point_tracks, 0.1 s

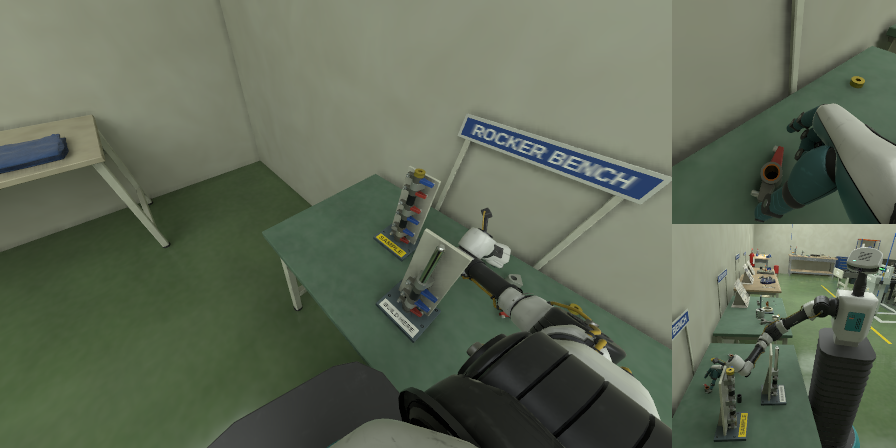R 548 100 818, 18 18 97, 94 25 -22, 66, tips 15 -8 124, 15 102 125, 6 43 74, -10 41 66, -21 39 60. Base. Head -26 44. Camera 703, 1 -70 -72
0: (502.8, 248.0, 0.702)
1: (472.3, 247.3, 0.827)
2: (497.9, 253.7, 0.808)
3: (0.015, -0.008, 0.124)
4: (0.015, 0.102, 0.125)
5: (0.006, 0.043, 0.074)
6: (-0.010, 0.041, 0.066)
7: (-0.021, 0.039, 0.060)
base: (0.000, 0.000, 0.000)
head: (-0.459, 0.762)

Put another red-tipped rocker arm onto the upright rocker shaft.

0: (499.9, 250.2, 0.715)
1: (470.3, 249.1, 0.841)
2: (495.4, 255.5, 0.822)
4: (0.015, 0.101, 0.125)
5: (0.006, 0.043, 0.073)
7: (-0.021, 0.040, 0.059)
head: (-0.457, 0.762)
